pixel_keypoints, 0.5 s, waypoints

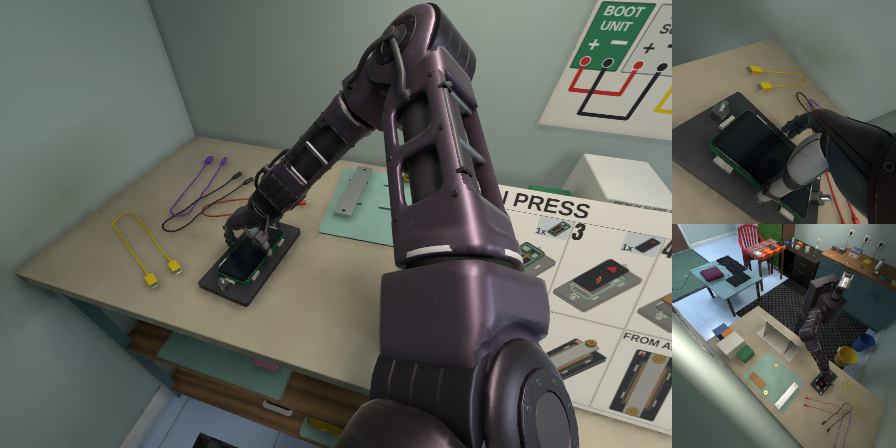R -179 46 630, 0 69 72, -93 -27 26, 76, tips 13 -5 105, 20 84 105, 6 84 106, -8 34 55, -18 33 50. Base. Head -53 44. Camera 1364, 0 -72 -70

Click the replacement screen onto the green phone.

R401465504427538505400523496t500515500i500485500m500486500r500500501l500500500 B500500500
